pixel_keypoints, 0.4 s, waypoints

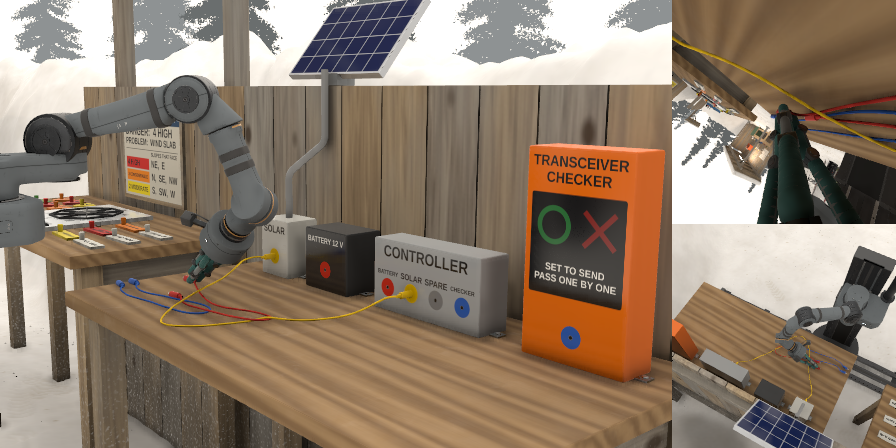R -313 114 1794, -52 52 68, 41 85 -33, 9. Base. Camera 452, 0 -99 -16

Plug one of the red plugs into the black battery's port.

R383527479372559488373572489 B500500500
